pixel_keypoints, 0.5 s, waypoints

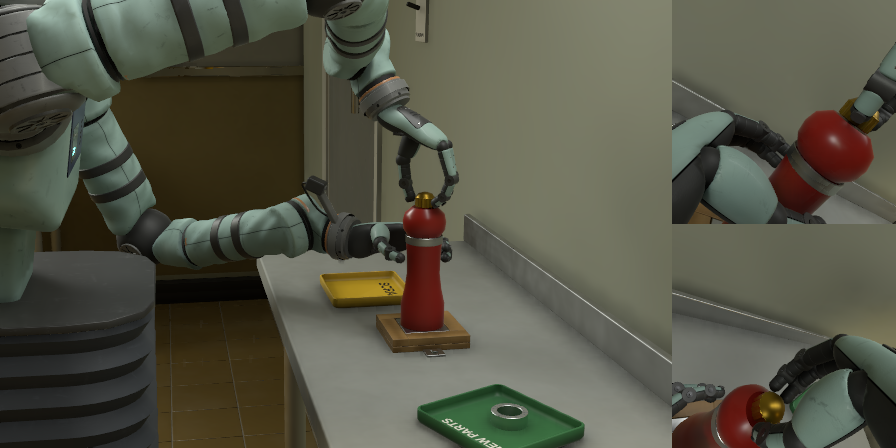R 111 -36 1202, -1 97 24, 83 14 -54, 28, tips 13 19 104, 20 60 105, 5 59 106. L 109 38 1228, 42 32 -85, -90 10 -41, 54, tips 13 -6 104, 20 -72 106, 5 -73 105. Base. Camera 428, 0 -97 -23

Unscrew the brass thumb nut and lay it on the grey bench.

R589310501575448505599458495t500500500i500500500m500500499 L541498500558548499610539501t500500500i500500501m500499500 B500500500
